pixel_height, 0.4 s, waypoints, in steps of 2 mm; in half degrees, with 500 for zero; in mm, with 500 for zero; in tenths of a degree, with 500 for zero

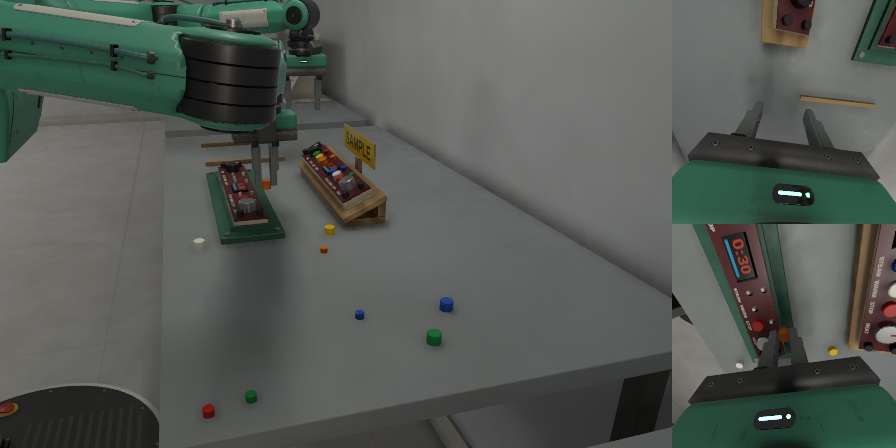R -127 298 966, -1 100 -1, 96 1 27, 16. L -80 235 1371, 0 100 1, -98 0 -21, 60. Base. Camera 1179, 0 37 93, 100 0 0

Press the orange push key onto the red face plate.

R243164441501499500491 L302104472500500500500 B500500500
